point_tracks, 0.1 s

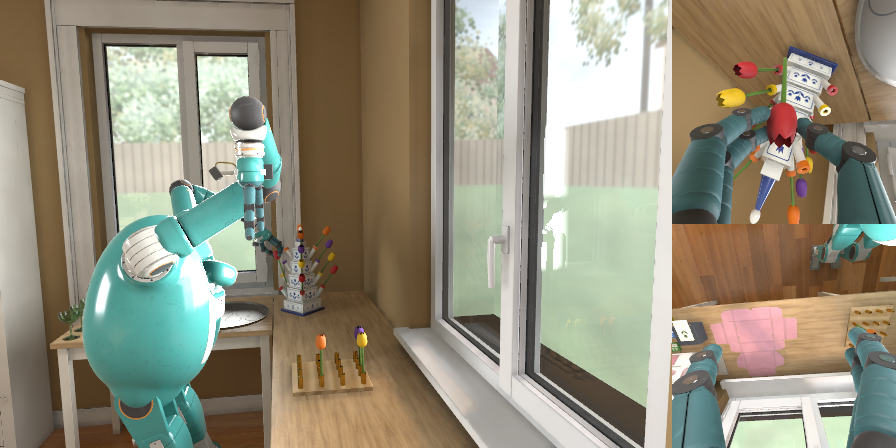R -174 9 916, 2 99 10, -11 -10 99, 126, tips 0 -75 146, 12 74 147, -12 74 147. L -280 137 2045, 51 76 41, -81 26 53, 23, tips 0 20 145, 12 -22 146, -12 -18 146. Base. Camera 656, -2 -99 -10
0: (249.4, 169.7, 0.904)
1: (248.7, 231.5, 0.843)
2: (254.5, 223.9, 0.988)
3: (0.000, -0.075, 0.146)
4: (0.012, 0.074, 0.147)
5: (-0.012, 0.074, 0.147)
10: (260.3, 233.2, 1.996)
11: (271.8, 253.4, 2.056)
12: (278.5, 251.4, 2.034)
13: (0.000, 0.020, 0.145)
14: (0.012, -0.022, 0.146)
15: (-0.012, -0.018, 0.146)
base: (0.000, 0.000, 0.000)

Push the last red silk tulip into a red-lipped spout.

0: (249.5, 169.8, 0.904)
1: (248.8, 231.6, 0.843)
2: (254.6, 224.1, 0.988)
10: (252.5, 233.7, 2.035)
11: (264.9, 252.7, 2.097)
12: (269.6, 250.8, 2.087)
13: (0.000, 0.004, 0.139)
14: (0.012, -0.008, 0.142)
15: (-0.012, -0.007, 0.142)
